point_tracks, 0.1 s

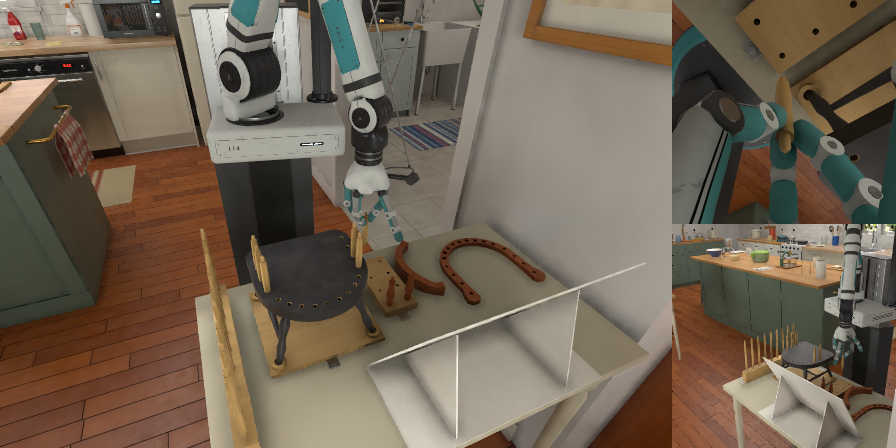R 70 -14 869, 1 82 57, -93 21 -30, 5, tips 0 -11 145, 100 -33 140, 6 9 146, -6 8 146, -100 -32 139. Base. Camera 662, 0 -82 -58
0: (366.8, 171.7, 0.801)
1: (369.4, 216.1, 0.873)
2: (359.7, 218.3, 0.865)
3: (0.000, -0.011, 0.145)
4: (0.100, -0.033, 0.140)
5: (0.006, 0.009, 0.146)
6: (-0.006, 0.008, 0.146)
7: (-0.100, -0.032, 0.139)
base: (0.000, 0.000, 0.000)

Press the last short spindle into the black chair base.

0: (366.4, 152.7, 0.766)
1: (369.9, 200.3, 0.840)
2: (357.7, 202.9, 0.831)
3: (0.000, 0.013, 0.127)
4: (0.099, -0.032, 0.140)
5: (-0.008, -0.011, 0.129)
6: (0.008, -0.011, 0.130)
7: (-0.093, -0.030, 0.143)
